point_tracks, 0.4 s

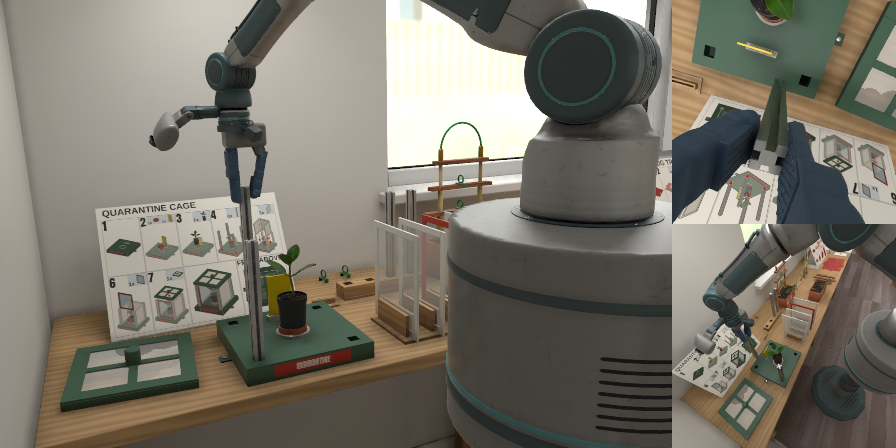R -199 -56 1136, 3 98 22, -91 12 -39, 19. Base. Camera 477, -3 -98 -21
0: (234.5, 137.0, 1.110)
1: (248.0, 194.8, 1.144)
2: (229.4, 196.6, 1.128)
base: (0.000, 0.000, 0.000)

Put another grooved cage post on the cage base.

0: (214.5, 151.8, 1.085)
1: (224.0, 210.9, 1.115)
2: (214.0, 212.0, 1.107)
